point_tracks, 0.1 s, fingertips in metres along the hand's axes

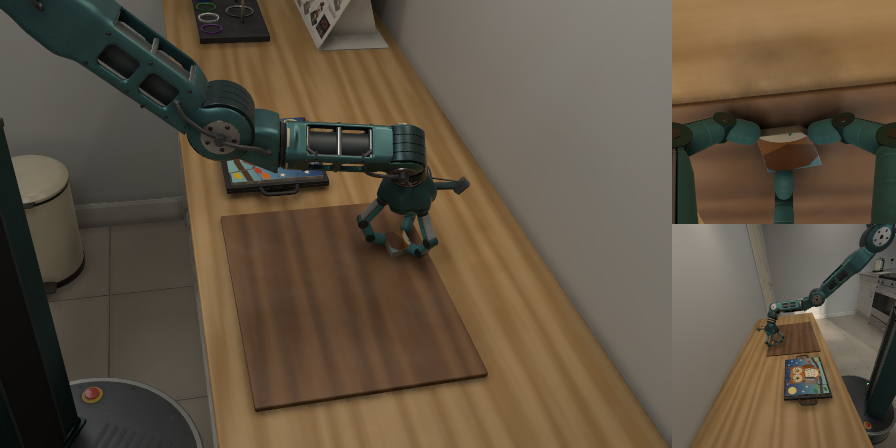R 110 32 1239, -7 77 63, -38 56 -73, 48, tips 0 -32 137, 28 16 137, -28 16 137. Base. Camera 809, 7 -78 -63
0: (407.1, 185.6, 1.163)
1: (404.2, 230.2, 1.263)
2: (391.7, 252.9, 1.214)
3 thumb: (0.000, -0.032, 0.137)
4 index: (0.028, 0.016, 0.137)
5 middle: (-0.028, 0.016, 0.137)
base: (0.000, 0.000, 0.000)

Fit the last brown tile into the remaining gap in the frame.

0: (406.7, 186.5, 1.165)
1: (402.3, 233.8, 1.259)
2: (392.8, 251.0, 1.221)
3 thumb: (0.000, -0.023, 0.134)
4 index: (0.016, 0.009, 0.132)
5 middle: (-0.016, 0.009, 0.132)
